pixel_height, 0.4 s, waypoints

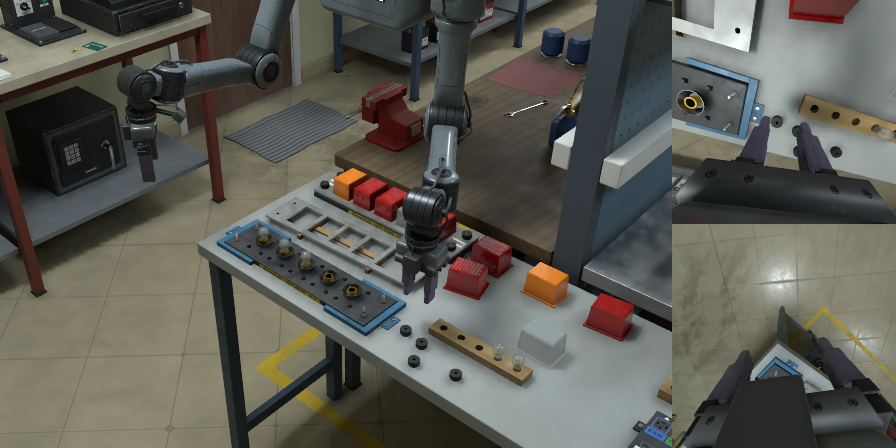R -448 946 1642, 0 100 0, -13 0 99, 94. L 161 1056 1300, 0 100 0, 81 0 -59, 39. Base. Camera 1154, -1 56 83, 100 1 0

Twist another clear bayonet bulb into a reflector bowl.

R149165208 L462311096500441500500
